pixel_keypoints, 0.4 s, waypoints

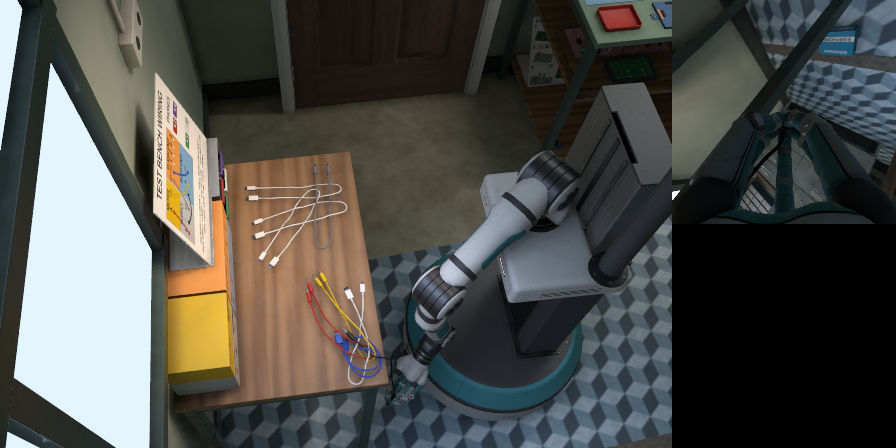R 166 517 1954, -54 82 21, 66 57 -49, 5, tips 0 -10 147, 9 -3 148, 6 8 147, -6 10 147, -11 -3 147. Base. Camera 2360, 0 -50 -87

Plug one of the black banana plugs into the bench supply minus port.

R581695455554741454558747456t500513492i480507486m489484487r512482486l521506487 B500500500
